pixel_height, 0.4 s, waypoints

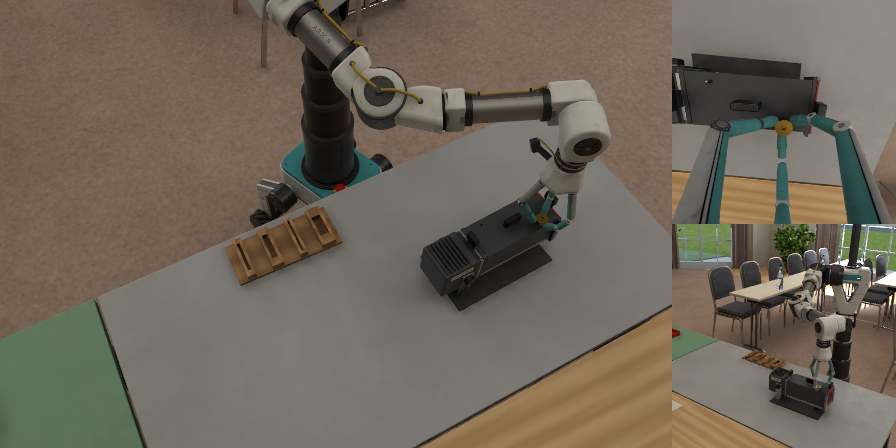R 411 1151 712, 0 100 0, 100 0 7, 20, tips 0 -16 199, 14 8 199, -16 6 199. Base. Camera 1291, -2 85 52, 100 3 0

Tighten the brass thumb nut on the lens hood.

R541218141500612501484t500516495i476494491m522483490 B500500500
